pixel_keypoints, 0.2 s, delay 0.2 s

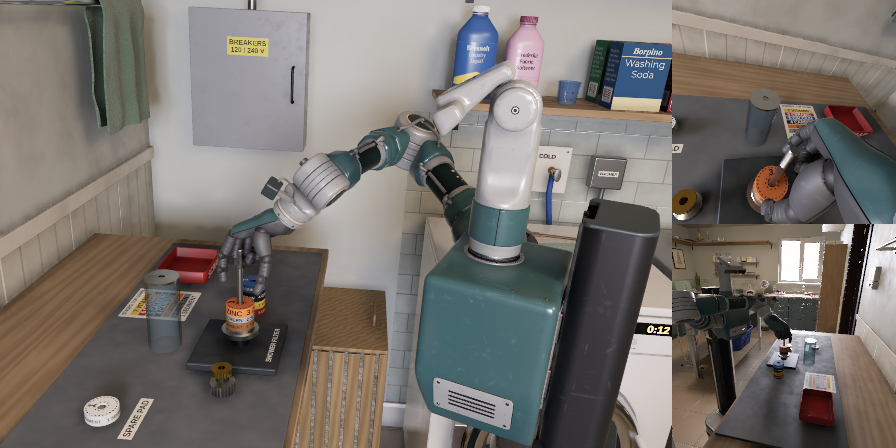R -162 97 987, -22 97 6, -84 -22 49, 41, tips 15 8 124, 15 85 125, 6 44 74, -10 40 65, -21 39 59. Base. Camera 580, 5 -94 -34

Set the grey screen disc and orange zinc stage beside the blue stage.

R419524518417632519393617516t500500500i500500500m500500500r500500499l500501499 B500500500
